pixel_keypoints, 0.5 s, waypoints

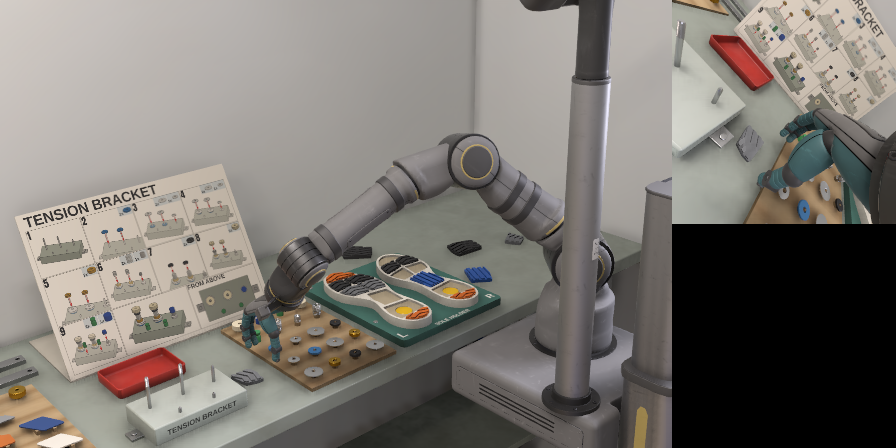R -124 210 1616, 4 93 37, -66 -25 71, 58, tips 13 4 105, 18 74 106, 3 75 105. Base. Camera 844, -4 -93 -37

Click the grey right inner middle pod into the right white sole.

R408627505427734504399707506t500499500i500500500m500500500
